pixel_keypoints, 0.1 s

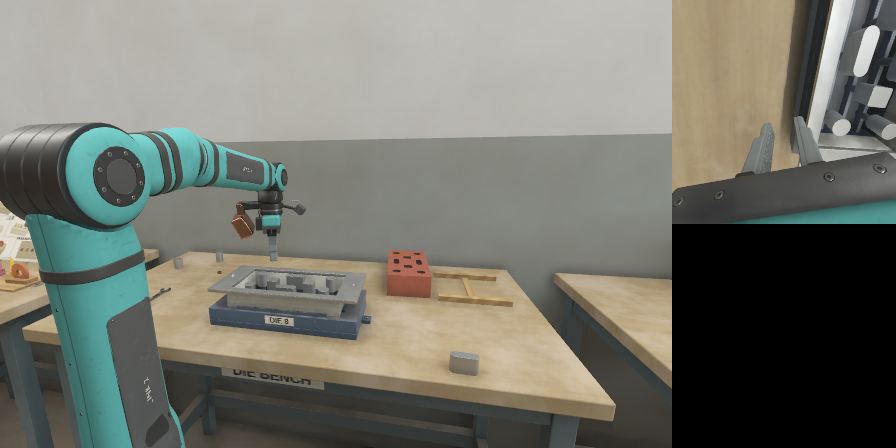R -180 91 955, 3 99 15, 14 15 -98, 26. Camera 408, -1 -98 -21

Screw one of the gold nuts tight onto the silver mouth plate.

R417480543419536542422541548
